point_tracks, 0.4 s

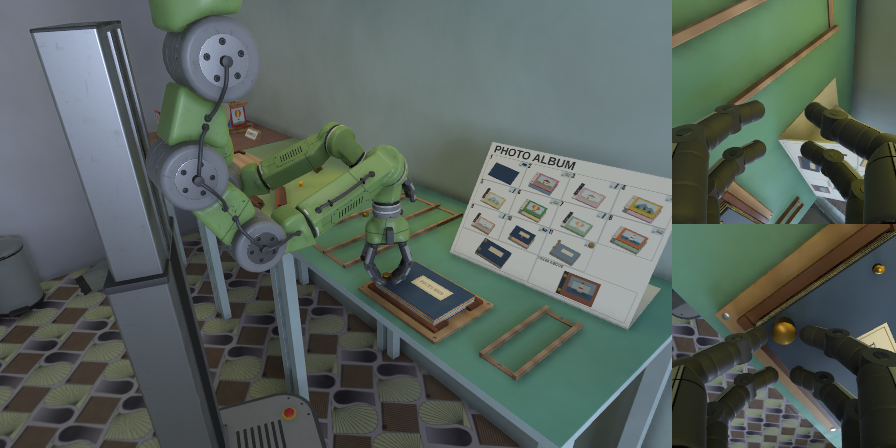R 115 118 991, 6 92 38, 100 -6 1, 24, tips 18 -20 146, 18 20 146, -18 12 144, -18 -13 144. L 181 -59 1195, 72 59 37, 68 -71 -17, 30, tips 18 23 146, 18 -23 146, -18 -23 146, -18 23 147. Base. Camera 611, -5 -89 -46
0: (385.8, 226.2, 0.946)
1: (376.7, 276.1, 0.991)
2: (396.3, 274.9, 0.991)
3: (0.018, -0.020, 0.146)
4: (0.018, 0.020, 0.146)
5: (-0.018, 0.012, 0.144)
6: (-0.018, -0.013, 0.144)
10: (371.5, 172.9, 1.151)
11: (408.5, 194.4, 1.190)
12: (395.4, 207.9, 1.199)
13: (0.018, 0.023, 0.146)
14: (0.018, -0.023, 0.146)
15: (-0.018, -0.023, 0.146)
16: (-0.018, 0.023, 0.147)
base: (0.000, 0.000, 0.000)

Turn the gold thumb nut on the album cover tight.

0: (386.8, 225.7, 0.946)
1: (379.3, 276.8, 0.987)
2: (397.6, 272.9, 0.997)
4: (0.018, 0.020, 0.147)
5: (-0.018, 0.019, 0.147)
6: (-0.018, -0.020, 0.147)
10: (371.5, 172.9, 1.151)
11: (408.5, 194.4, 1.191)
12: (395.4, 207.9, 1.199)
14: (0.018, -0.023, 0.147)
